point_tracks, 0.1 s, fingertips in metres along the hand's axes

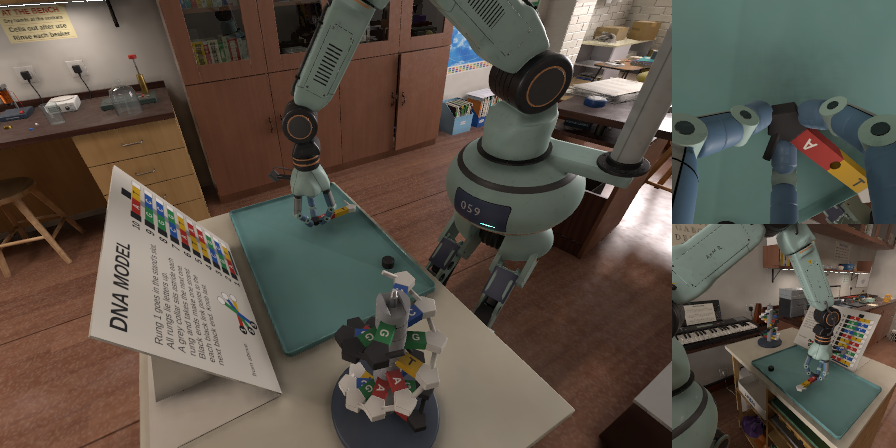R -52 -14 813, 8 79 61, 73 -47 50, 19, tips 0 -17 146, 16 10 147, -15 9 146. Base. Camera 520, -5 -80 -60
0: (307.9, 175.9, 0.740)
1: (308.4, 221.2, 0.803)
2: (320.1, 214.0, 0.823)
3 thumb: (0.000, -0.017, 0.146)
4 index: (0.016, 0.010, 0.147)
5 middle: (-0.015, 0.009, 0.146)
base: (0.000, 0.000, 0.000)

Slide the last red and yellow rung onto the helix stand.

0: (310.1, 175.3, 0.713)
1: (312.8, 220.8, 0.780)
2: (319.9, 216.0, 0.793)
3 thumb: (0.000, -0.008, 0.143)
4 index: (0.003, 0.001, 0.140)
5 middle: (-0.005, 0.004, 0.141)
